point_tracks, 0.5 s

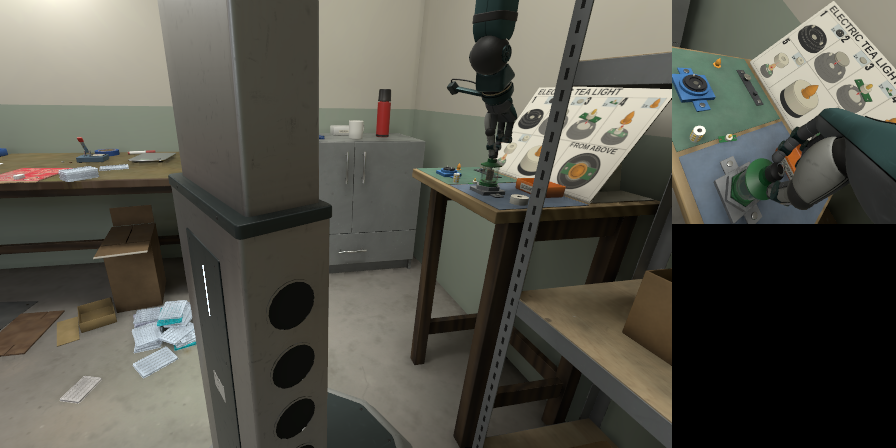R 394 -181 845, -2 93 36, 81 -20 56, 11, tips 9 28 124, 22 64 126, 6 44 71. Base. Camera 1034, 2 -93 -36
0: (502.9, 99.1, 0.802)
1: (490.0, 150.9, 0.836)
2: (496.8, 149.9, 0.854)
3: (0.009, 0.028, 0.124)
4: (0.022, 0.064, 0.126)
5: (0.006, 0.044, 0.071)
base: (0.000, 0.000, 0.000)

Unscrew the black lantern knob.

0: (502.0, 100.9, 0.803)
1: (489.7, 152.5, 0.839)
2: (495.6, 151.6, 0.854)
3: (0.016, 0.032, 0.124)
4: (0.015, 0.062, 0.126)
5: (0.006, 0.044, 0.075)
